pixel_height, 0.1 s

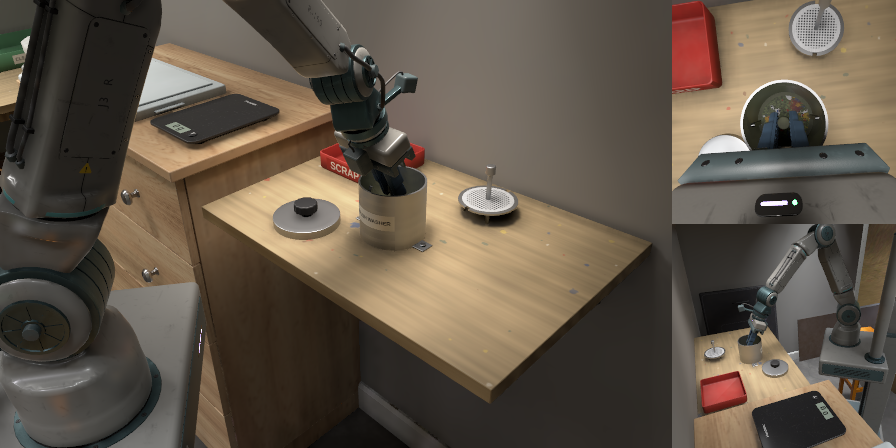R 68 444 828, 32 91 28, 65 1 -76, 15. Base. Camera 525, -2 52 85, 100 5 0

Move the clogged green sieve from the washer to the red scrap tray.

R393169112500500500486 B500500500
